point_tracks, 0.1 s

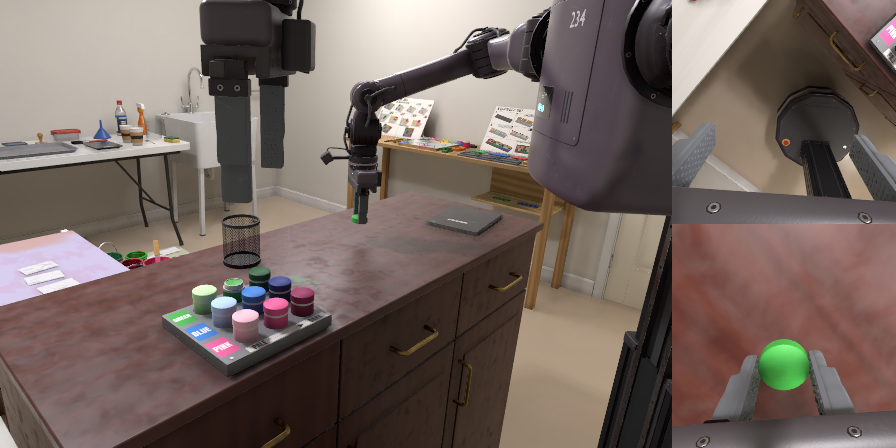R 59 -20 1197, -3 94 33, -17 -33 93, 39. L -65 -46 401, -3 95 32, 8 -31 95, 110. Base. Camera 429, 3 -95 -32
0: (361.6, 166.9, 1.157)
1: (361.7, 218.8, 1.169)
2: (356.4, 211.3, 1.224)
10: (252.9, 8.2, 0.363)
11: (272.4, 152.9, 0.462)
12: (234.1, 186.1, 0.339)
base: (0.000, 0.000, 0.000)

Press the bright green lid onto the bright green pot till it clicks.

0: (349.3, 168.9, 1.112)
1: (349.2, 222.1, 1.128)
2: (345.0, 215.5, 1.174)
10: (251.9, 8.5, 0.363)
11: (271.8, 153.0, 0.462)
12: (233.4, 186.6, 0.339)
